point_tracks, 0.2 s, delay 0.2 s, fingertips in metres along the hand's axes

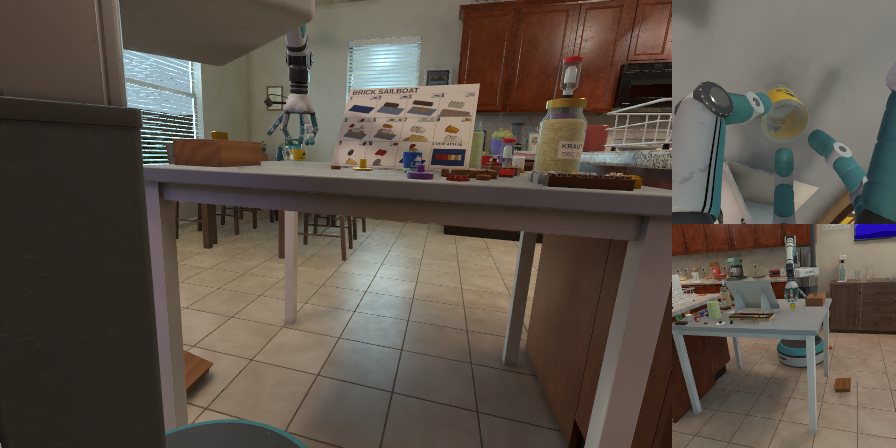R -128 -281 1154, -6 93 36, 70 -22 68, 45, tips 0 -31 147, 113 -37 129, 18 25 147, -18 24 146, -112 -36 130. Base. Camera 888, 3 -98 -21
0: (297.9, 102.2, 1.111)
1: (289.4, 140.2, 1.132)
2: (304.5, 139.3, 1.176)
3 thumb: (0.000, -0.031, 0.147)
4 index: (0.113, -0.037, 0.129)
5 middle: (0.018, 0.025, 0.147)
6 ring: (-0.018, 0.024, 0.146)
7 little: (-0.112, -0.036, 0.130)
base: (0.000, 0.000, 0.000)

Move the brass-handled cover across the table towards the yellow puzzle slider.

0: (284.0, 91.1, 1.072)
1: (280.2, 131.0, 1.087)
2: (286.8, 130.2, 1.135)
3 thumb: (0.000, -0.023, 0.145)
4 index: (0.111, -0.036, 0.131)
5 middle: (0.014, 0.019, 0.145)
6 ring: (-0.013, 0.018, 0.145)
7 little: (-0.111, -0.036, 0.130)
